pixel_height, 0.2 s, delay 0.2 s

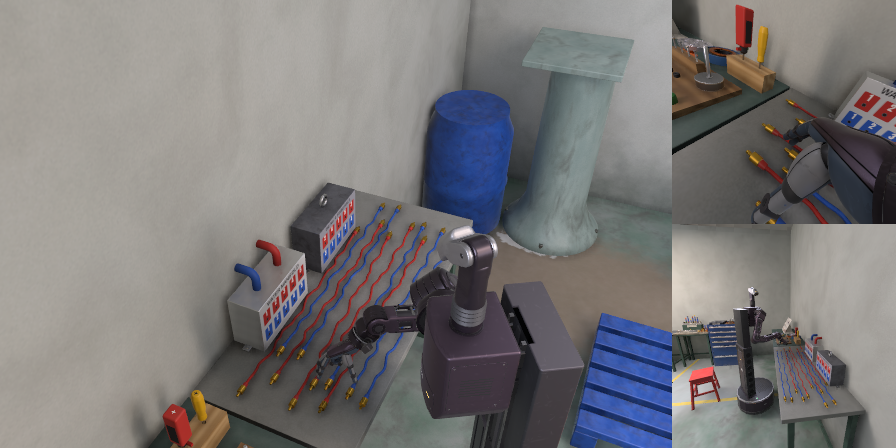R -36 1421 1121, -6 92 -39, -97 4 23, 81, tips 13 -11 103, 20 89 104, 6 90 105, -9 34 56, -18 32 51. Base. Camera 1508, -2 62 78, 100 3 0

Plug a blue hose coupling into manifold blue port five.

R348371088511521506500t500500500i500500500r500500501l500500500
